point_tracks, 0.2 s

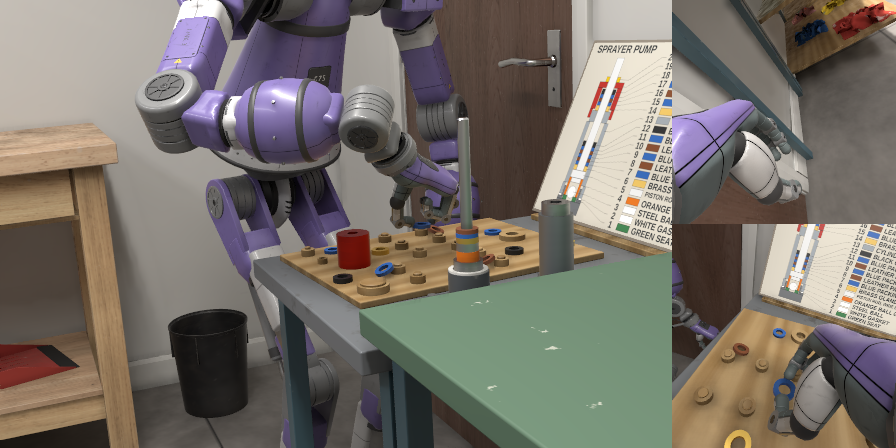R 128 5 1307, -4 85 53, 95 -13 28, 11, tips 17 28 107, 17 64 109, 7 44 68, -10 40 60. L 318 271 1807, 7 97 22, -61 -13 78, 34, tips 15 -22 124, 21 -72 125, 4 -71 126, -12 -72 122. Base. Camera 1121, -7 -97 -22
0: (428.8, 154.6, 1.244)
1: (411.2, 227.7, 1.302)
2: (430.8, 224.9, 1.311)
3: (0.017, 0.028, 0.107)
4: (0.017, 0.064, 0.109)
5: (0.007, 0.044, 0.068)
6: (-0.010, 0.040, 0.060)
10: (487.7, 299.1, 1.780)
11: (479.7, 351.4, 1.828)
12: (499.5, 358.0, 1.786)
13: (0.015, -0.022, 0.124)
14: (0.021, -0.072, 0.125)
15: (0.004, -0.071, 0.126)
16: (-0.012, -0.072, 0.122)
base: (0.000, 0.000, 0.000)

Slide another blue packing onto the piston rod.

0: (428.3, 128.3, 1.197)
1: (417.6, 204.1, 1.261)
2: (431.1, 202.8, 1.263)
3: (0.017, 0.033, 0.105)
4: (0.019, 0.057, 0.106)
5: (0.007, 0.044, 0.065)
6: (-0.010, 0.041, 0.057)
10: (487.7, 299.1, 1.780)
11: (479.7, 351.4, 1.828)
12: (499.5, 358.1, 1.786)
13: (0.015, -0.022, 0.125)
14: (0.021, -0.071, 0.125)
15: (0.004, -0.072, 0.126)
16: (-0.012, -0.073, 0.122)
